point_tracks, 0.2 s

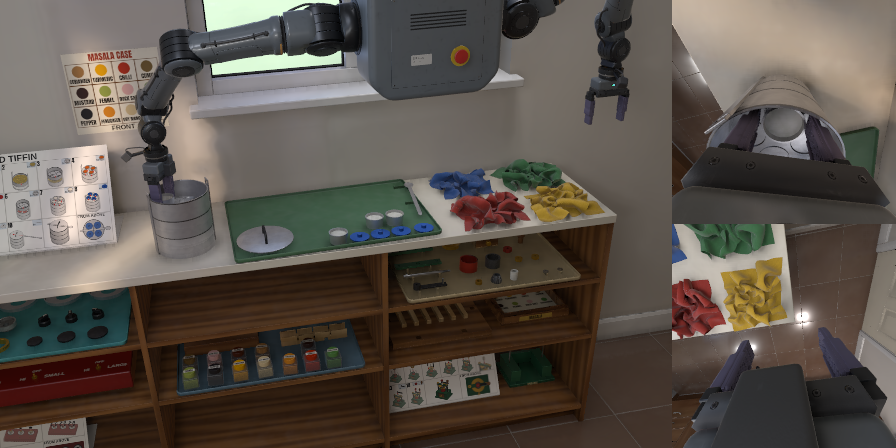R 805 -318 2088, 4 89 45, 98 -14 17, 94. L -501 -76 2030, 5 89 45, 26 -45 86, 63. Base. Camera 1822, -4 -89 -45
0: (608.8, 77.5, 2.034)
1: (586.0, 119.0, 2.078)
2: (620.5, 114.8, 2.098)
10: (156.3, 158.7, 1.976)
11: (169.6, 191.2, 2.066)
12: (156.3, 203.1, 1.995)
base: (0.000, 0.000, 0.000)

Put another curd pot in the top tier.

0: (608.8, 77.5, 2.034)
1: (586.0, 118.9, 2.078)
2: (620.6, 114.8, 2.098)
10: (155.7, 155.2, 1.971)
11: (169.0, 188.0, 2.061)
12: (155.7, 199.7, 1.990)
